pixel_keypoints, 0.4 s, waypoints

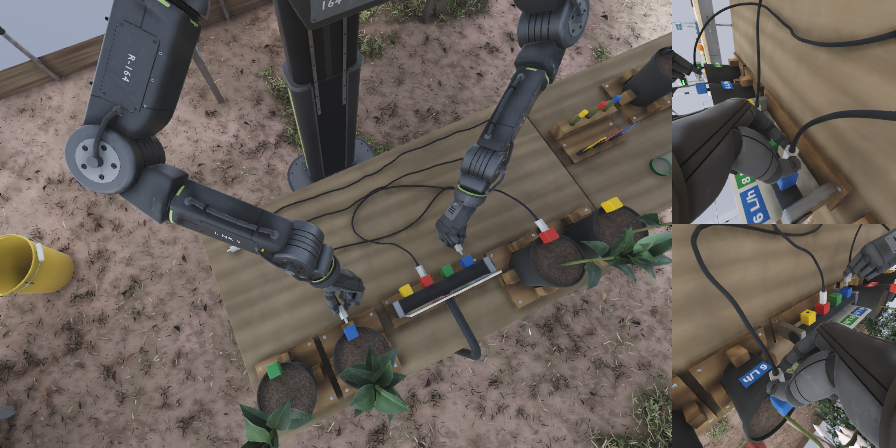R 11 171 632, -1 91 42, 82 -23 53, 4, tips 14 28 104, 14 51 105, 6 38 52, -9 36 47, -18 35 43. L 287 45 746, 42 75 52, 89 -45 -7, 4, tips 13 -27 104, 13 -50 105, 6 -37 52, -9 -36 47, -18 -35 43. Base. Camera 809, -2 -28 -96

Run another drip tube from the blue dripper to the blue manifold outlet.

R507552498502630502508624497t501508498i501493498m500500500r500499500l501499501 L607472497623527499615532499t501491498i501507498m500500500r500501500l501501501
